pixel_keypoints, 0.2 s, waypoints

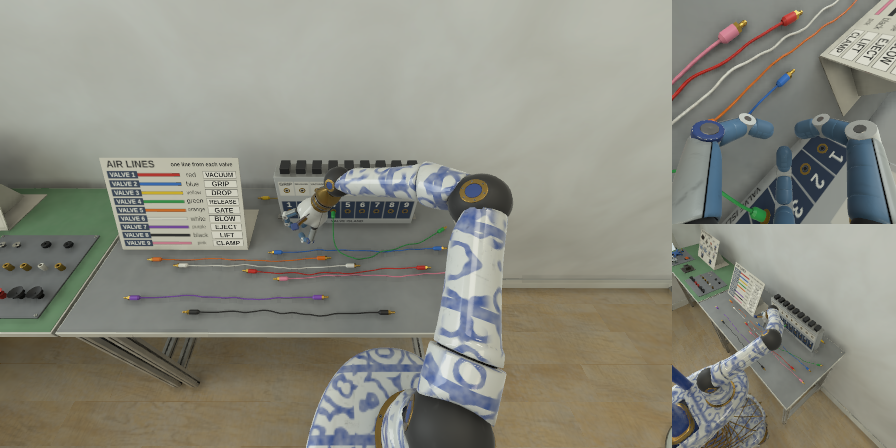R -118 19 855, -50 49 72, -35 -87 35, 27, tips 0 -21 133, 19 11 133, -19 11 133. Base. Head 0 48. Camera 1594, 0 -67 -74

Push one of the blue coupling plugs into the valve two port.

R473472524461520503451500504t500499500i500500500m500500500 B500500500 E500500
